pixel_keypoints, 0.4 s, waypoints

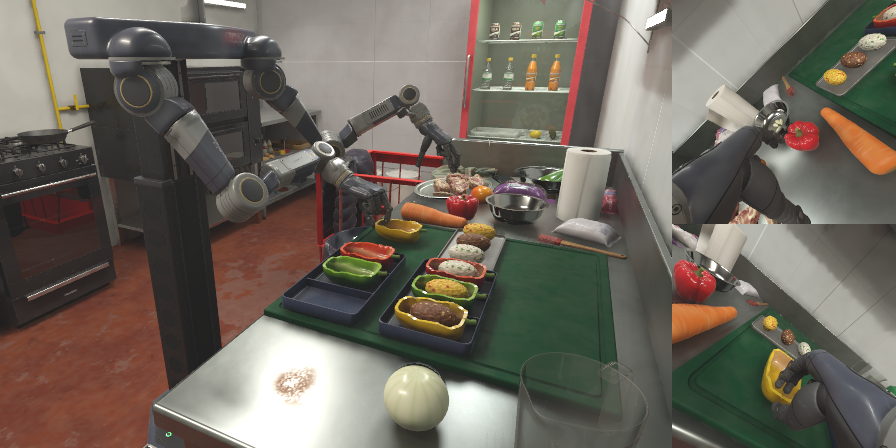R 115 -7 1214, 28 94 19, 83 -14 -54, 18, tips 14 31 125, 24 63 125, 6 64 125, -10 40 66, -21 39 60. L 318 -184 1427, 1 94 35, -82 -19 54, 96, tips 15 13 123, 24 -106 124, 6 -107 125, -10 -41 66, -21 -39 60. Base. Camera 1350, -1 -94 -35

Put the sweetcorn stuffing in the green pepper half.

R530432501536496499546494503t501506500i500496500m500496500r500500500l500500500 L601356500582409498614416502t500494501i500506501m500505500r500501501l500500499 B500500500
